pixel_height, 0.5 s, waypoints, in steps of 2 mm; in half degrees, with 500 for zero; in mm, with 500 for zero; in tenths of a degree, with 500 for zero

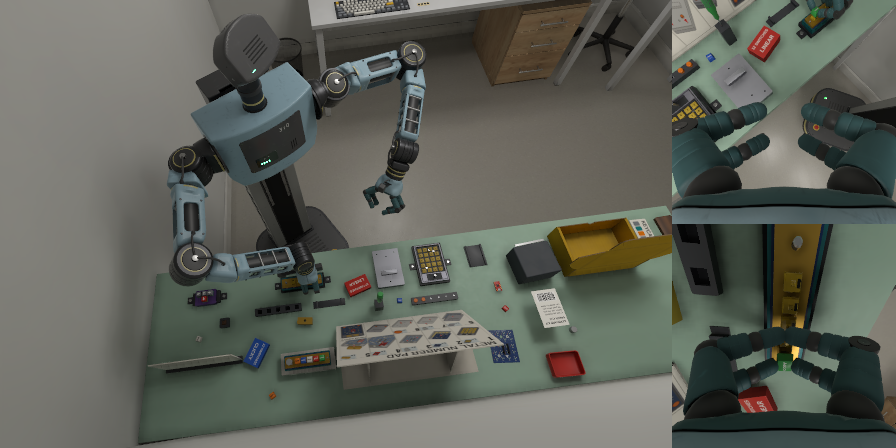R -165 1206 396, 0 100 0, -20 0 98, 0, tips 19 -6 109, 19 7 108, -19 15 108, -19 -13 108. L 75 1066 582, -35 79 -51, -82 0 57, 29, tips 19 22 109, 19 -23 109, -19 -22 109, -19 23 109. Base. Camera 2055, -6 89 45, 100 6 0

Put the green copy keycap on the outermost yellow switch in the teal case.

R309280422500500500501t500501499i500499499m500498499r500502498 L377211494500500500501t500500500i500500500m500500500r500500500 B500500500
